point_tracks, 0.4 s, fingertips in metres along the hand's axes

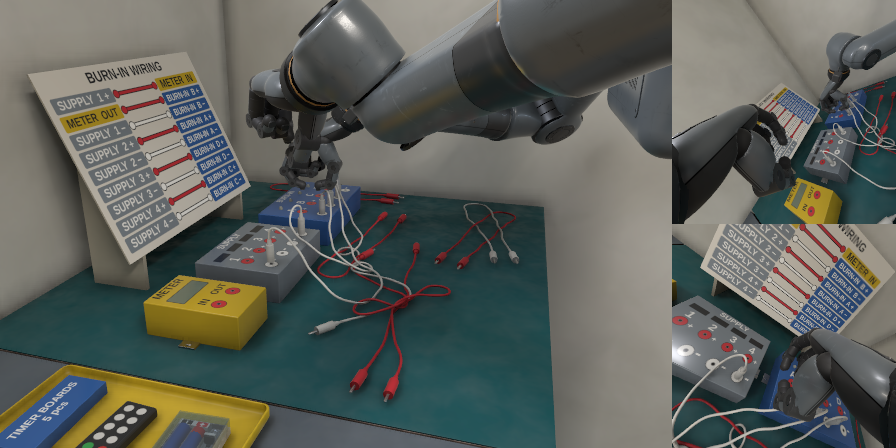R -44 -61 1053, -3 94 35, -92 -16 35, 5, tips 17 31 107, 25 61 109, 6 44 74, -13 40 66. L -59 -87 702, -20 70 69, 43 69 -58, 7, tips 17 -30 108, 25 -63 109, 6 -44 75, -13 -40 66. Base. Camera 424, 0 -94 -35
0: (311.2, 120.9, 1.011)
1: (316.5, 189.5, 1.048)
2: (303.8, 187.5, 1.057)
3 thumb: (0.017, 0.031, 0.107)
4 index: (0.025, 0.061, 0.109)
5 middle: (0.006, 0.044, 0.074)
6 ring: (-0.013, 0.040, 0.066)
10: (300.7, 59.1, 0.619)
11: (289.0, 156.8, 0.694)
12: (280.4, 142.5, 0.709)
13 thumb: (0.017, -0.030, 0.108)
14 index: (0.025, -0.063, 0.109)
15 middle: (0.006, -0.044, 0.075)
16 ring: (-0.013, -0.040, 0.066)
base: (0.000, 0.000, 0.000)

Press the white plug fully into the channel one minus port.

0: (304.3, 139.0, 0.978)
1: (309.2, 209.5, 1.013)
2: (297.8, 206.4, 1.027)
3 thumb: (0.017, 0.032, 0.107)
6 ring: (-0.013, 0.041, 0.066)
10: (300.6, 59.4, 0.619)
11: (289.0, 157.1, 0.693)
12: (280.2, 142.6, 0.710)
14 index: (0.026, -0.063, 0.109)
16 ring: (-0.013, -0.041, 0.066)
